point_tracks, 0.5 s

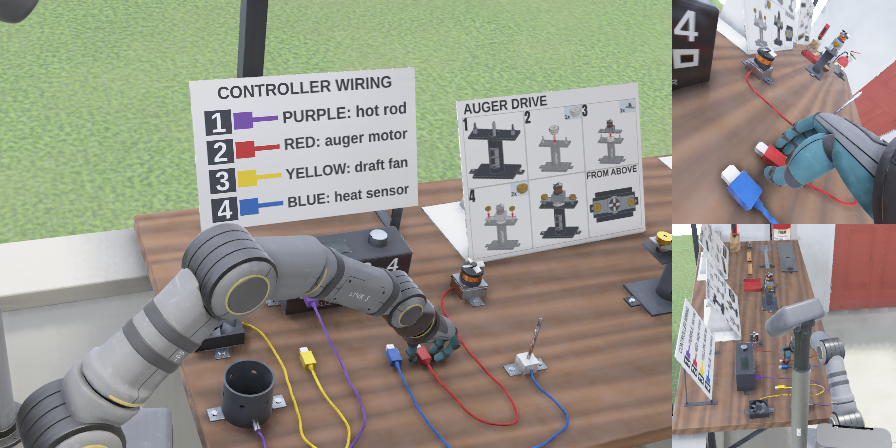R 142 208 1409, -19 68 71, 91 -14 38, 28, tips 13 19 104, 18 59 105, 3 60 105. Base. Camera 976, 11 -81 -57
0: (444.8, 306.9, 1.323)
1: (410.6, 355.8, 1.399)
2: (437.0, 349.7, 1.418)
3: (0.013, 0.019, 0.104)
4: (0.018, 0.059, 0.105)
5: (0.003, 0.060, 0.105)
base: (0.000, 0.000, 0.000)

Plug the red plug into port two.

0: (444.6, 307.0, 1.324)
1: (414.0, 355.0, 1.402)
2: (433.6, 350.4, 1.416)
3: (0.013, 0.025, 0.104)
4: (0.018, 0.051, 0.105)
5: (0.003, 0.053, 0.105)
